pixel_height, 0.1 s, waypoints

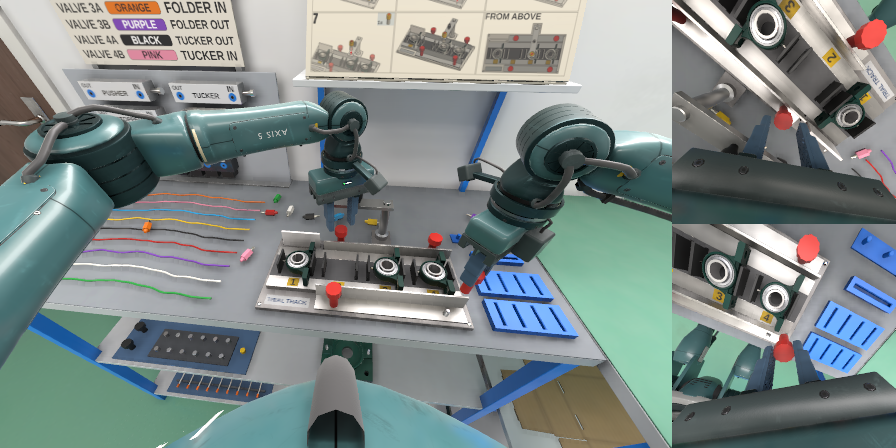R 221 303 231, 0 100 0, 85 0 53, 26. L 10 323 376, 0 100 0, -91 0 -41, 37. Base. Head 0 41. Camera 412, 0 66 75, 100 0 0

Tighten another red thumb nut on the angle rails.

R470276110499473500474 L339220090500499500500 B500500500 E499500
